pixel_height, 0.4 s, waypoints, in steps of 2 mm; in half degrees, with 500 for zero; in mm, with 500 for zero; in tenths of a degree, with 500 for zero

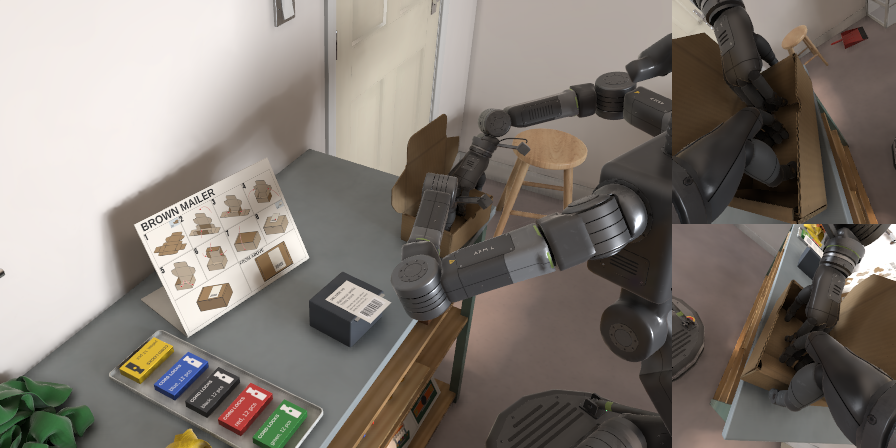R 341 1014 1468, 4 100 4, -70 6 -72, 44, tips 15 16 124, 21 75 125, 4 76 125, -12 74 121, -27 75 109. L 271 1034 1376, 0 100 1, -25 1 -97, 39, tips 15 -21 124, 21 -74 125, 4 -74 125, -13 -76 121, -28 -78 109. Base. Camera 1831, 0 59 81, 100 0 0

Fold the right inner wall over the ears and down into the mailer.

R466205407499496500474t501520497i500491498m500493499r500497500l500497500 L443236394500500500501t500501500i500501500m500500500r500500500l500500500 B500500500
